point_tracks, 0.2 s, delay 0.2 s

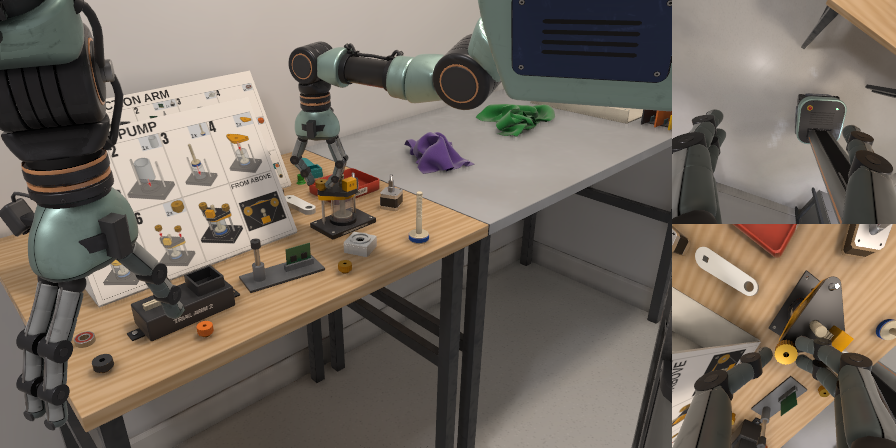R -32 -93 1244, 5 89 44, 97 7 -25, 25, tips 0 -21 145, 12 20 146, -12 21 147. L -190 108 523, 5 89 45, 45 -42 79, 126, tips 0 75 145, 12 -74 147, -12 -74 147. Base. Camera 586, -5 -89 -45
0: (315.7, 120.7, 1.191)
1: (308.9, 176.9, 1.250)
2: (329.9, 178.1, 1.239)
3: (0.000, -0.021, 0.145)
4: (0.012, 0.020, 0.146)
5: (-0.012, 0.021, 0.147)
10: (81.5, 223.7, 0.470)
11: (170.5, 303.8, 0.581)
12: (44.0, 403.4, 0.466)
13: (0.000, 0.075, 0.145)
14: (0.012, -0.074, 0.147)
15: (-0.012, -0.074, 0.147)
base: (0.000, 0.000, 0.000)

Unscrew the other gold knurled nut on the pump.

0: (316.0, 120.8, 1.191)
1: (310.4, 176.8, 1.251)
2: (329.0, 178.3, 1.239)
3: (0.000, -0.017, 0.145)
4: (0.012, 0.017, 0.146)
5: (-0.012, 0.017, 0.147)
10: (81.6, 223.6, 0.470)
11: (170.6, 303.8, 0.581)
12: (44.1, 403.3, 0.466)
